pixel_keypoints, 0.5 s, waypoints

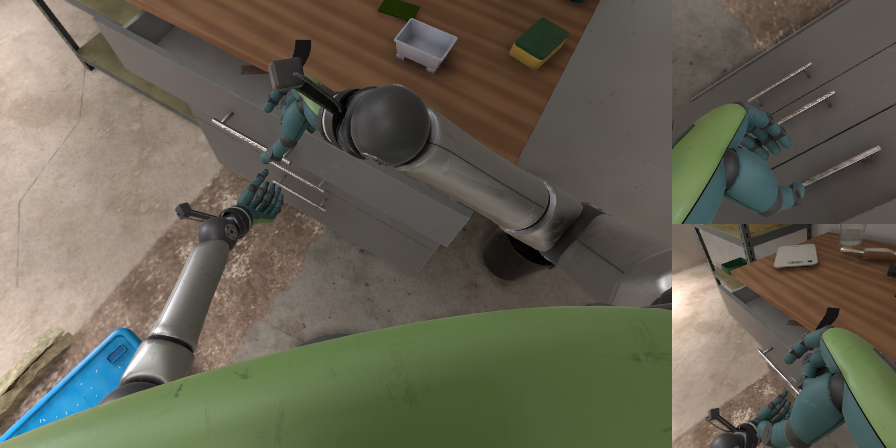R -93 -130 511, -67 32 68, -3 -92 40, 47, tips 15 4 124, 15 89 124, 6 44 74, -10 41 66, -22 39 59. L -167 -102 876, 38 -84 39, 2 -42 -91, 40, tips 14 -20 124, 21 -74 125, 4 -74 125, -13 -75 122, -27 -77 109. Camera 1427, 0 -40 -92

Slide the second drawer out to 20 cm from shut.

R488285502432391500434329503t501500500i500500500m500500500r500500499l500500500 L410489508432419513435436505t501497499i500502500r500503500l500503500
